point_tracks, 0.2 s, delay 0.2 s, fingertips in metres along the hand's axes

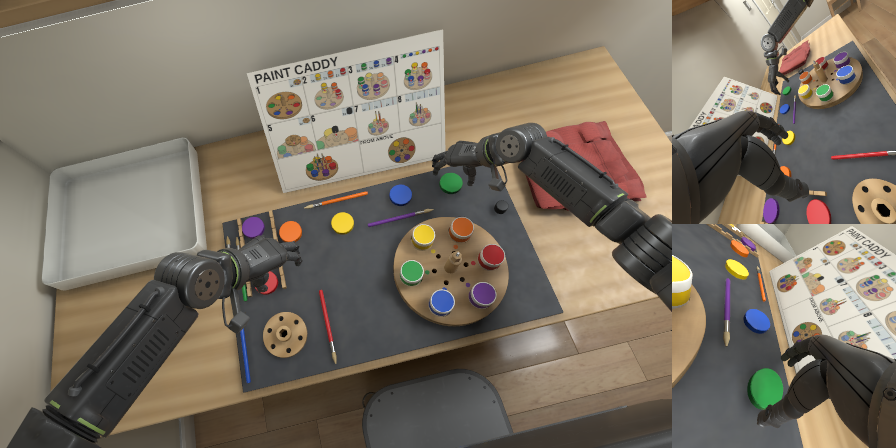R 276 -113 945, 9 39 91, -88 -40 26, 70, tips 13 -2 105, 20 80 106, 5 81 105, -9 34 55, -18 33 50. L -101 88 719, 9 39 92, -73 66 -20, 61, tips 13 -2 105, 20 -76 105, 5 -76 106, -8 -33 55, -18 -33 50. Base. Camera 894, -9 -39 -91
0: (462.7, 145.8, 0.836)
1: (470.9, 182.0, 0.934)
2: (434.3, 168.0, 0.957)
3 thumb: (0.013, -0.002, 0.105)
4 index: (0.020, 0.080, 0.106)
5 middle: (0.005, 0.081, 0.105)
6 ring: (-0.009, 0.034, 0.055)
7 little: (-0.018, 0.033, 0.050)
10: (260.6, 250.3, 0.609)
11: (261.0, 287.8, 0.710)
12: (295.3, 256.8, 0.727)
13 thumb: (0.013, -0.002, 0.105)
14 index: (0.020, -0.076, 0.105)
15 middle: (0.005, -0.076, 0.106)
16 ring: (-0.008, -0.033, 0.055)
17 little: (-0.018, -0.033, 0.050)
base: (0.000, 0.000, 0.000)

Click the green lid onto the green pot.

0: (460.2, 153.5, 0.859)
1: (465.8, 186.8, 0.959)
2: (435.5, 175.4, 0.979)
3 thumb: (0.013, 0.005, 0.105)
4 index: (0.020, 0.074, 0.106)
5 middle: (0.005, 0.072, 0.105)
7 little: (-0.018, 0.033, 0.049)
10: (260.5, 250.2, 0.609)
11: (260.9, 287.8, 0.710)
12: (295.3, 256.7, 0.727)
